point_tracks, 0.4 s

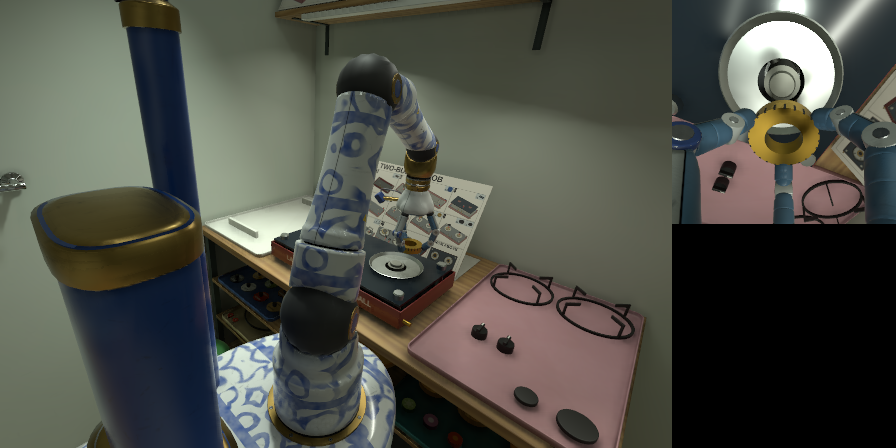R 195 50 890, -3 92 38, 74 -24 63, 55, tips 0 -36 146, 31 17 146, -31 17 146. Base. Camera 527, 4 -92 -38
0: (414.8, 198.6, 0.844)
1: (400.6, 246.2, 0.867)
2: (417.8, 238.4, 0.913)
3: (0.000, -0.036, 0.146)
4: (0.031, 0.017, 0.146)
5: (-0.031, 0.017, 0.146)
base: (0.000, 0.000, 0.000)

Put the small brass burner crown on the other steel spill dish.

0: (411.8, 201.6, 0.849)
1: (399.6, 248.0, 0.876)
2: (413.4, 241.6, 0.914)
3: (0.000, -0.026, 0.143)
4: (0.019, 0.010, 0.142)
5: (-0.018, 0.010, 0.142)
